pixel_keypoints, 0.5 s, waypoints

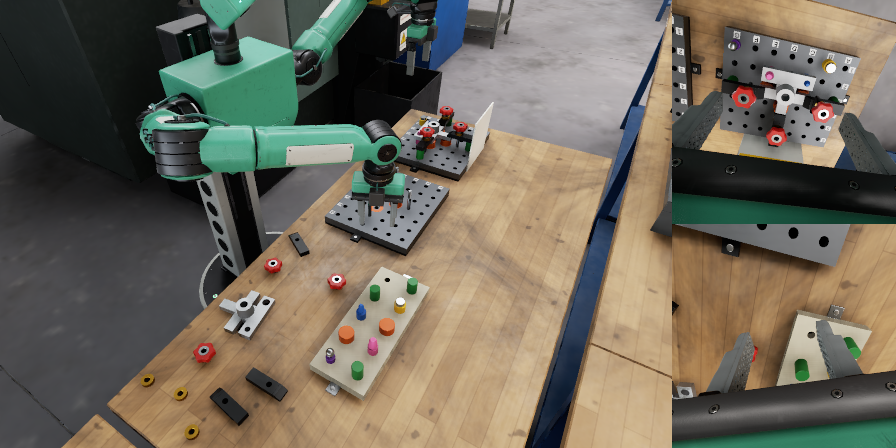R 96 -11 1003, 4 73 68, 99 8 -14, 59. L 252 -493 1320, 3 74 67, 51 -59 62, 110. Base. Camera 824, -4 -74 -67

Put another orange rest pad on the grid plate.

R514531363497584383533601365 L584199500 B500500500
